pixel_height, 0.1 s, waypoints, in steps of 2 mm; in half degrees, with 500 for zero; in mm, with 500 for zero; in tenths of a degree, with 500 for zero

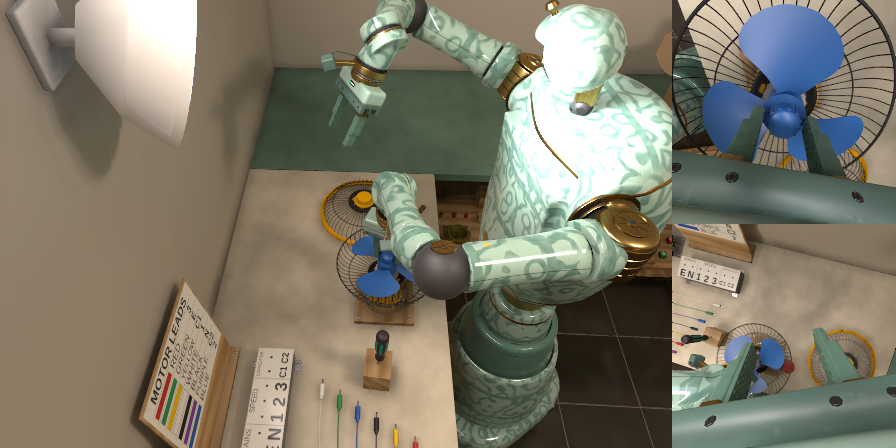R 0 689 866, -39 91 -18, -42 0 91, 60. L 104 972 761, 0 100 -1, -90 0 43, 42. Base. Camera 1964, -1 75 66, 100 2 0

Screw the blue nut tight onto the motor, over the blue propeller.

R341130638500500499500 L387254496500400501500 B500499500
